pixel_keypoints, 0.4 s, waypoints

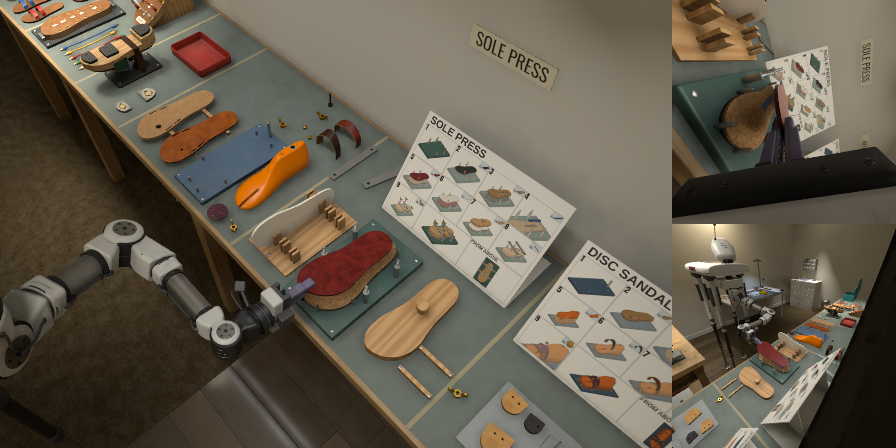R -63 140 1259, 73 -45 51, 12 -65 -75, 4. Base. Camera 2043, -1 -59 -80

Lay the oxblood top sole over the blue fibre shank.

R431636503472598501473591505 B500500500
